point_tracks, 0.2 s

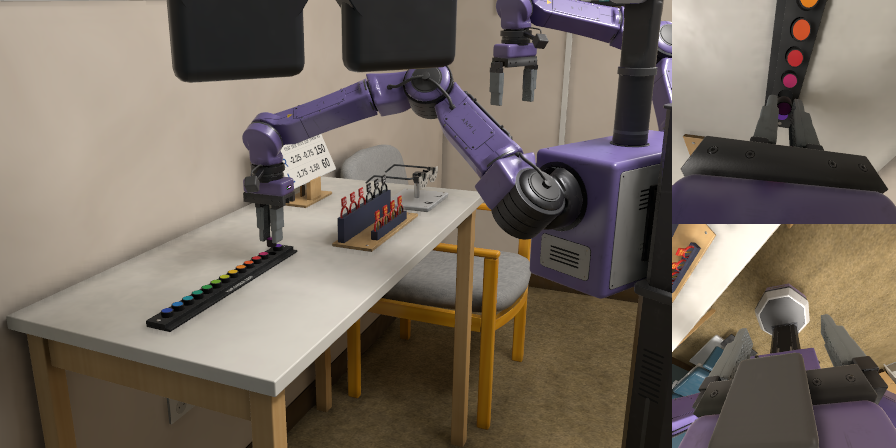R 409 -292 1631, 2 95 30, 83 -18 53, 94. L -135 23 1469, 2 95 30, -90 -11 43, 19. Base. Camera 1309, -2 -95 -30
0: (514.4, 43.6, 1.596)
1: (494.0, 99.2, 1.601)
2: (528.5, 94.9, 1.661)
10: (267.2, 178.2, 1.433)
11: (262.0, 233.1, 1.477)
12: (278.2, 235.3, 1.460)
base: (0.000, 0.000, 0.000)

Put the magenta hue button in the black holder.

0: (514.5, 43.6, 1.596)
1: (494.0, 99.2, 1.601)
2: (528.5, 94.9, 1.661)
10: (266.4, 182.6, 1.435)
11: (265.1, 237.8, 1.476)
12: (273.4, 239.0, 1.467)
